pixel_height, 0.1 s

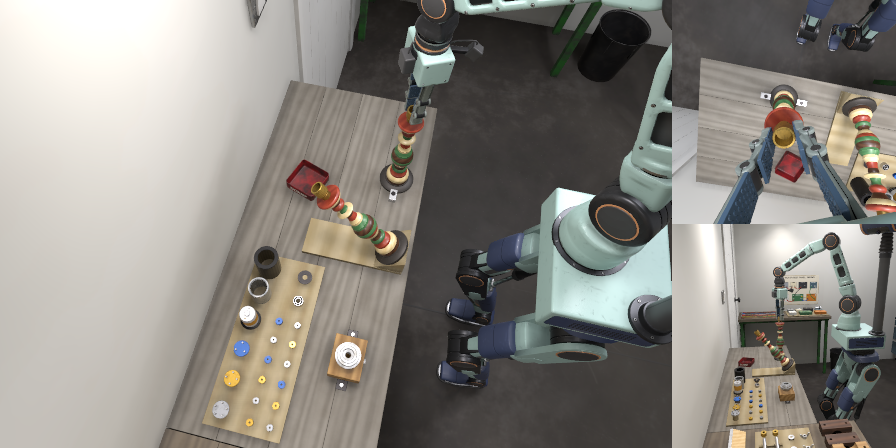R 177 786 638, 0 100 0, 22 0 -98, 27. Base. Camera 1077, 1 91 42, 100 -1 0

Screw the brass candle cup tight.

R414107292500500500511 B500500500
